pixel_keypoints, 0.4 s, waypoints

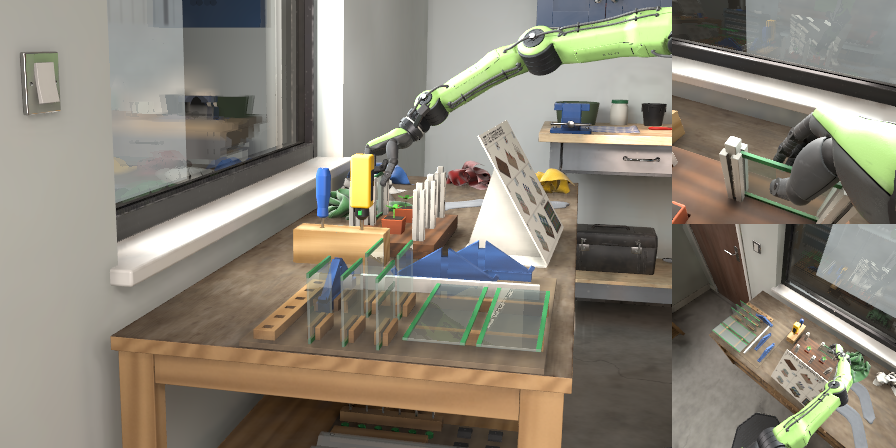R 97 -104 2198, -15 96 -22, -96 -9 27, 16, tips 15 32 125, 24 62 126, 6 62 125, -10 39 64. Base. Camera 451, 0 -98 -19

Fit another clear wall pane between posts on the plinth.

R547361500548433499532431500t500499500i500500500m500501500r500500502 B500500500
